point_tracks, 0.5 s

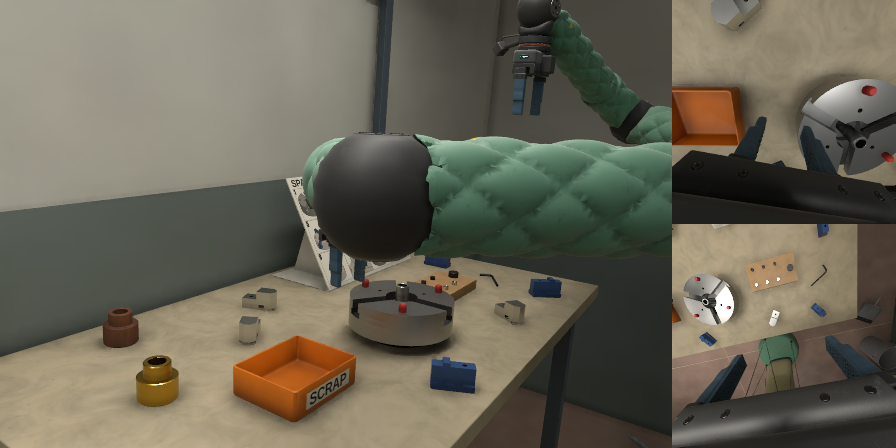R 420 -252 1226, -4 98 21, 59 -14 80, 110. L 22 98 1032, -4 98 21, 75 -11 66, 48. Base. Camera 451, 5 -98 -21
0: (532.3, 51.8, 1.201)
1: (516.1, 107.9, 1.174)
2: (534.8, 109.2, 1.278)
10: (349.9, 212.5, 1.007)
11: (360.1, 272.9, 1.054)
12: (333.1, 279.3, 1.010)
base: (0.000, 0.000, 0.000)

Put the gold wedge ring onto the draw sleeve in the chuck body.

0: (532.2, 52.0, 1.201)
1: (516.1, 108.2, 1.174)
2: (534.8, 109.4, 1.278)
10: (280.5, 222.1, 0.925)
11: (295.1, 286.9, 0.975)
12: (261.1, 295.1, 0.925)
base: (0.000, 0.000, 0.001)
